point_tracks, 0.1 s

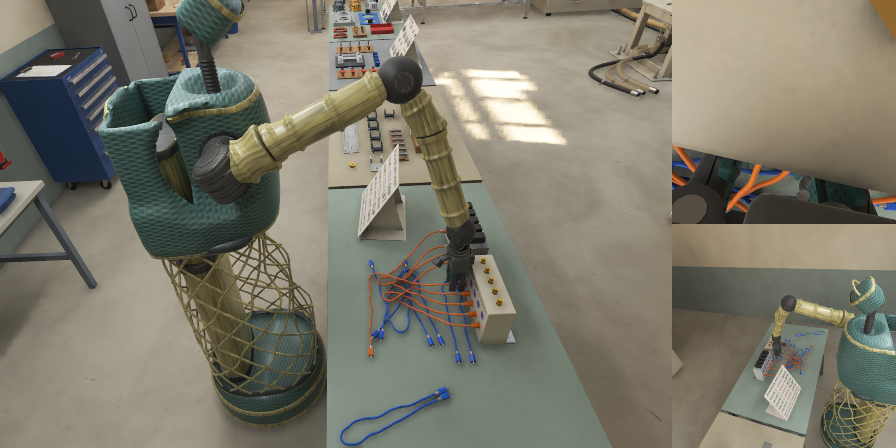R 401 195 1410, 12 76 64, 1 65 -76, 29. Base. Camera 1141, -5 -76 -65
0: (457.0, 255.8, 1.333)
1: (452.9, 275.6, 1.428)
2: (456.1, 286.6, 1.391)
base: (0.000, 0.000, 0.000)

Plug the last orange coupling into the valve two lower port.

0: (456.8, 254.9, 1.331)
1: (452.8, 274.9, 1.427)
2: (456.0, 285.8, 1.390)
